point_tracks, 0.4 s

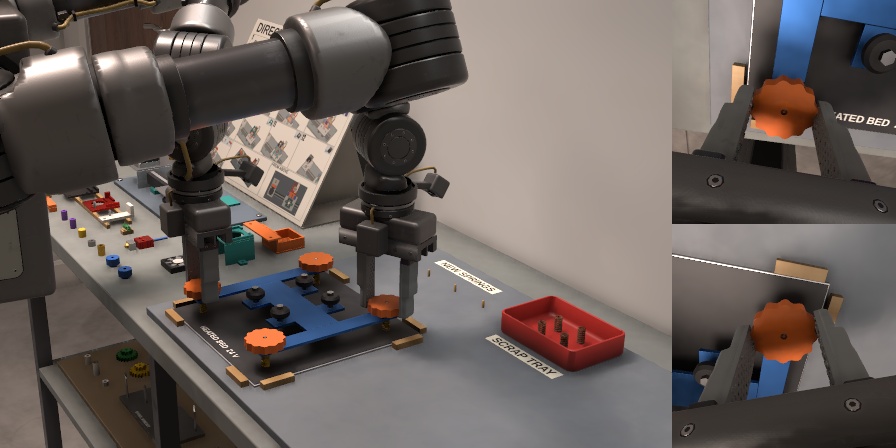R 62 96 1267, 1 93 36, 82 20 -53, 46. L -172 78 1318, 1 94 35, 47 31 -83, 46. Camera 1456, -1 -93 -36
0: (386.7, 209.2, 1.224)
1: (363.3, 294.3, 1.284)
2: (408.6, 307.0, 1.249)
10: (196.0, 195.2, 1.275)
11: (210.4, 293.0, 1.291)
12: (191.9, 274.6, 1.345)

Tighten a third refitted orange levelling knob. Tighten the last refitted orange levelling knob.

0: (386.9, 209.2, 1.224)
1: (368.0, 294.1, 1.285)
2: (404.1, 307.3, 1.249)
10: (196.3, 195.3, 1.275)
11: (206.6, 292.4, 1.293)
12: (196.1, 275.2, 1.343)
